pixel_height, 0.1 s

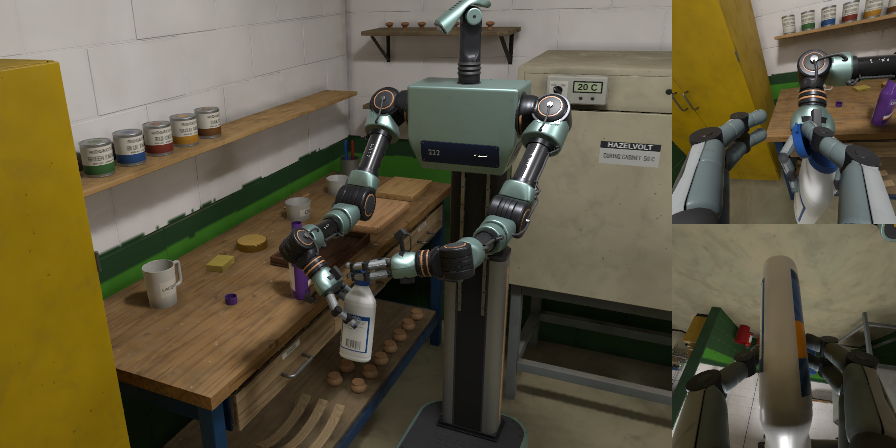R 22 770 1390, 61 67 -42, 42 18 89, 39, tips 0 -29 145, 12 27 147, -12 27 146. L 24 621 1360, -93 19 33, 36 20 91, 38, tips 0 28 146, 12 -27 147, -12 -27 147. Camera 947, -1 35 94, 100 4 0

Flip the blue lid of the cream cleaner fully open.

R356317179500500500485t500531487i500470488m500472490 L355268327496500502504t500502500i500497500m500498500
